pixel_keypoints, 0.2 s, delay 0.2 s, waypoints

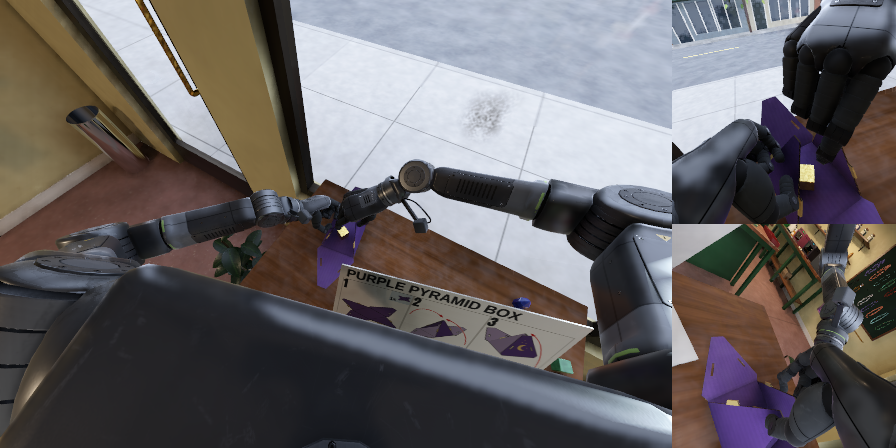R 39 3 617, -21 39 90, -95 13 -28, 29, tips 15 17 124, 15 77 125, 6 43 74, -9 40 66, -21 39 59. L -6 -1 683, 46 58 67, -53 79 -32, 8, tips 17 -30 106, 18 -63 107, 6 -44 74, -10 -40 66, -21 -39 60. Base. Head 15 61. Camera 663, 0 -48 -88

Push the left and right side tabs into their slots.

R518462518514496508500494521t500500500i500500500m500500499r500500500l500500499 L471466563497505525500498522t500500500i500501500m500500500r500501500l500500499 B500500500 E498499
